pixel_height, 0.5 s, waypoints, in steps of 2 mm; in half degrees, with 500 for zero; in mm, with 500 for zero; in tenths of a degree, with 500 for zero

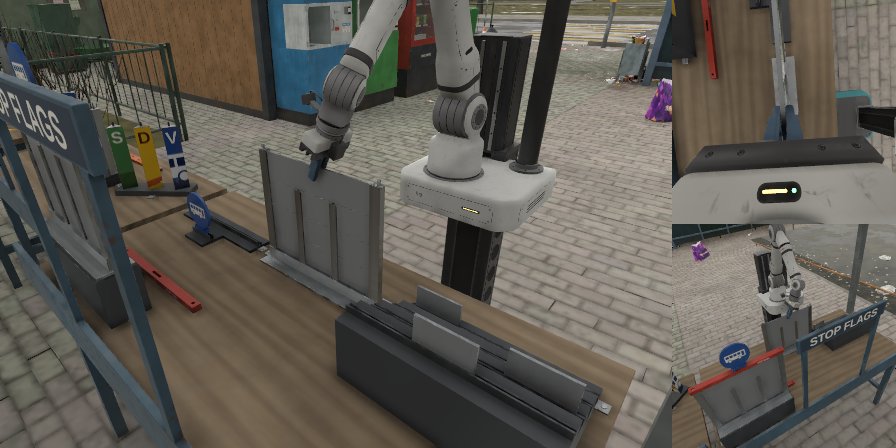R -57 369 923, -31 91 29, 68 0 73, 6. Base. Camera 1415, -1 48 88, 100 3 0

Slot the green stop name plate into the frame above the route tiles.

R314173523500500500522 B500500500
